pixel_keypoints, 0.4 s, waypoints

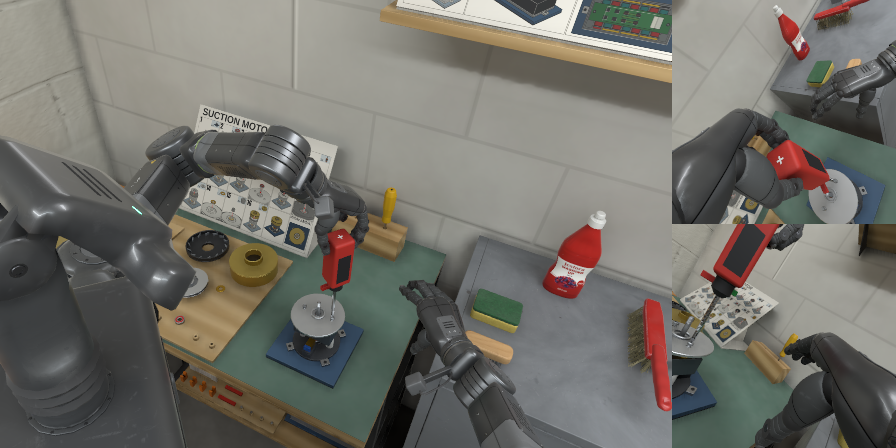R 145 184 911, -28 18 94, -12 -98 15, 96, tips 15 -12 123, 21 106 124, 4 106 125, -13 107 122, -28 104 102. L 8 34 822, -5 76 65, -87 28 -40, 36, tips 16 -18 124, 23 -69 125, 8 -69 125, -10 -43 55, -22 -42 50. Base. Camera 868, 7 -76 -64

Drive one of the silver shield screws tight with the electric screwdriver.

R603641499t500500500r500500500 L508449507493537509513526502t505457484i498520494m498520491r500500500l500500500 B500500500
